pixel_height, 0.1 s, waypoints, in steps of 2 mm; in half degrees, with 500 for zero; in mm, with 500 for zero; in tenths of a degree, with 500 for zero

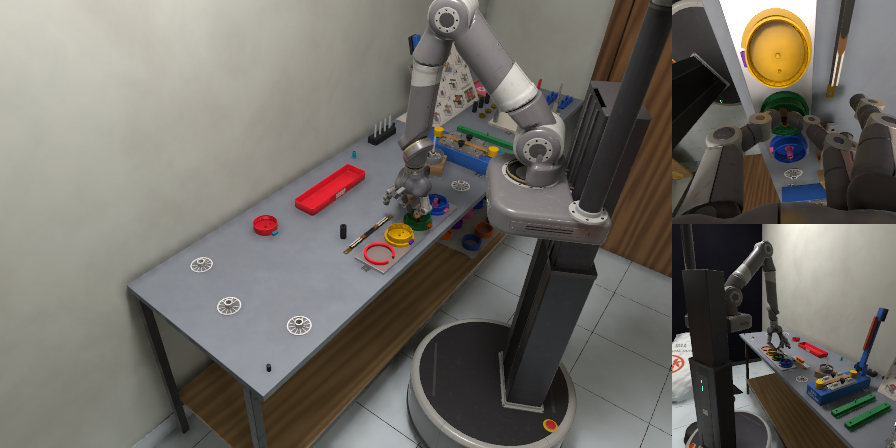R 253 1061 1400, 8 98 16, -66 -7 75, 7, tips 0 -16 176, 30 94 176, 0 14 178, -30 95 176. Base. Camera 1949, 0 62 78, 100 0 0

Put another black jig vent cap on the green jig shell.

R421203440501485500493t500507497i500500500m500490496r500500500 B500500500
